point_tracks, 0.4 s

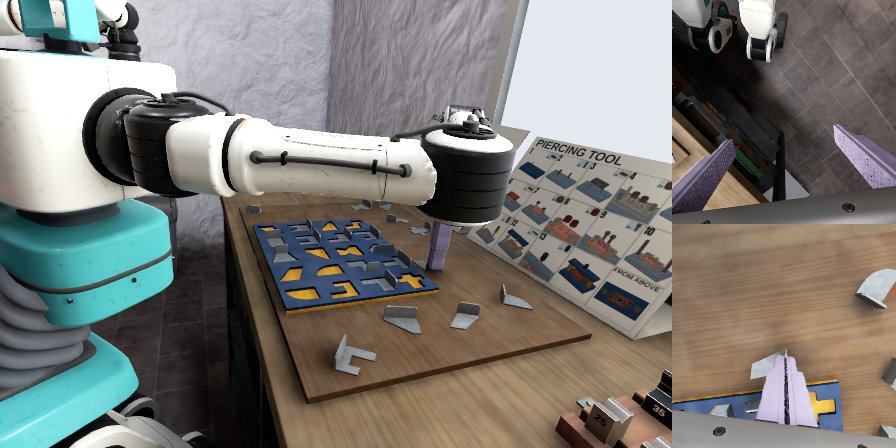R 192 73 723, -8 93 36, 6 37 -93, 1. L -492 -216 910, -8 93 37, -98 -15 16, 128. Base. Camera 350, 8 -93 -36
0: (445.8, 201.6, 0.680)
1: (432.6, 258.1, 0.733)
2: (436.1, 263.2, 0.713)
10: (126.6, 81.8, 0.866)
11: (106.1, 131.0, 0.922)
12: (160.2, 137.7, 0.898)
base: (0.000, 0.000, 0.000)

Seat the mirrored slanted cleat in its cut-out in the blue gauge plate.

0: (448.1, 190.4, 0.672)
1: (434.7, 248.4, 0.725)
2: (438.0, 253.1, 0.706)
10: (126.7, 81.8, 0.866)
11: (106.2, 131.0, 0.922)
12: (160.3, 137.7, 0.898)
